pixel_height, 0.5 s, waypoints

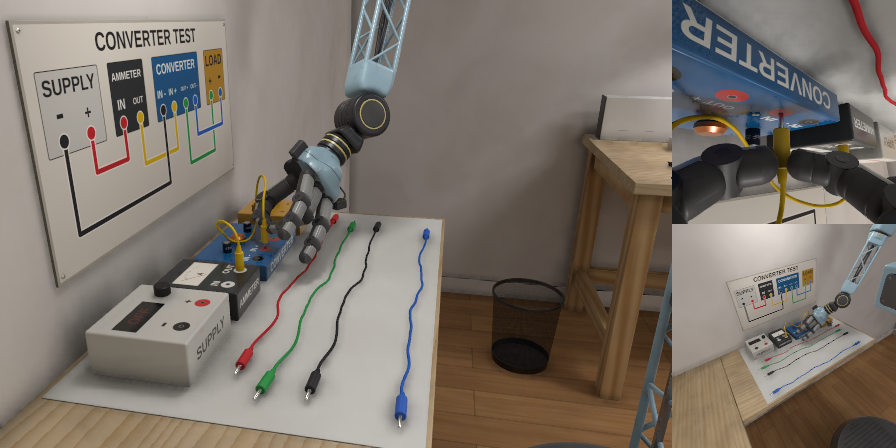R -117 341 896, -60 60 -53, 62 -7 -78, 5, tips 0 -16 158, 30 94 176, 0 12 161, -30 94 177. Camera 408, 0 35 94, 100 0 0

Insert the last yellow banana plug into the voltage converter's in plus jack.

R266230062500500500495t500511493i500501500m500483490r500501500
